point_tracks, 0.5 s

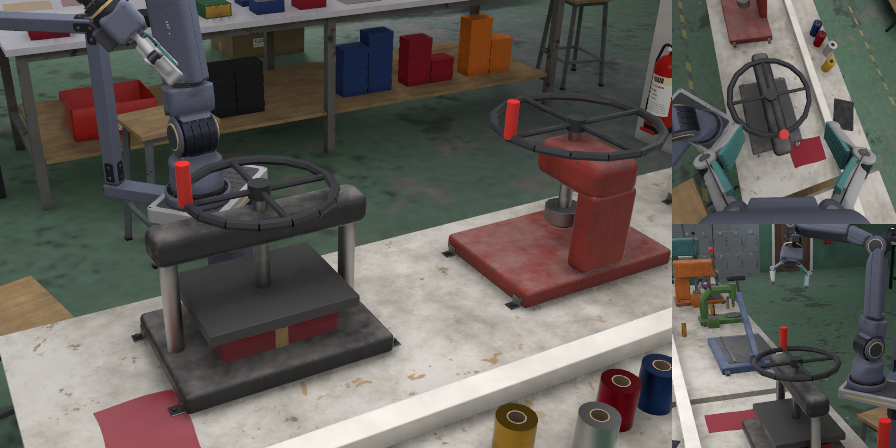R -248 -229 1281, 64 66 39, 24 32 -92, 96. Camera 934, 1 -88 -47
0: (116.5, 14.8, 1.234)
1: (172.0, 68.7, 1.335)
2: (176.4, 80.3, 1.228)

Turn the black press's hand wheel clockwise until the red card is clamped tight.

0: (115.5, 31.9, 1.268)
1: (175.3, 85.0, 1.352)
2: (164.0, 99.7, 1.255)
